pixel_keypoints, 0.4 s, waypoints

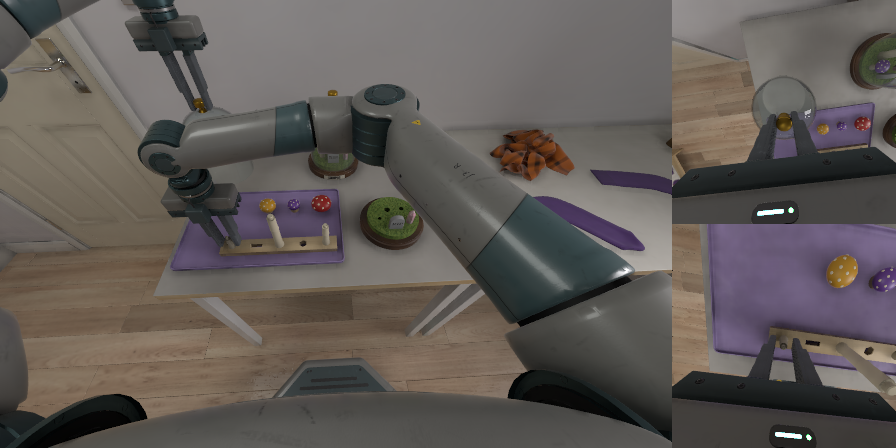R -265 39 581, 0 61 79, 100 -4 4, 30. L -341 -302 592, 0 61 79, 100 -4 3, 27. Base. Head -3 52. Camera 533, 0 -61 -79

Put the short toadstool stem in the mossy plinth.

R373475505389524505398522503 L339233498369320497360319499 B500500500
